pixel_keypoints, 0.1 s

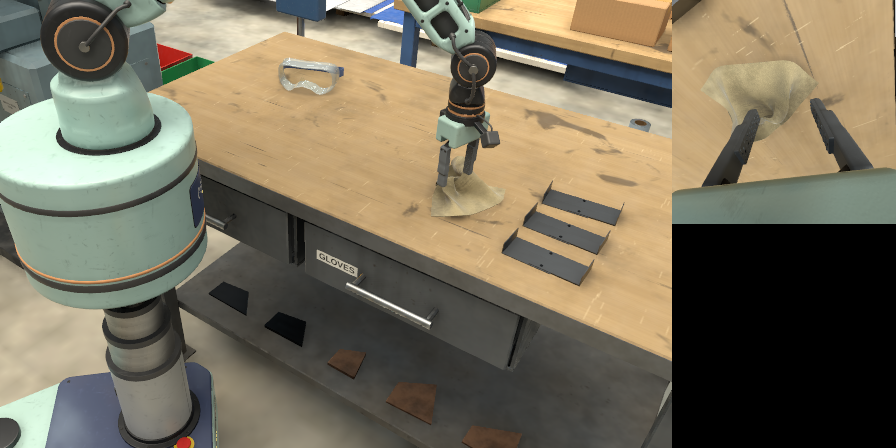R 224 -89 1171, -2 80 60, -78 36 -50, 60. Camera 875, 2 -80 -60

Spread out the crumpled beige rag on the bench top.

R625349504630424504601444504
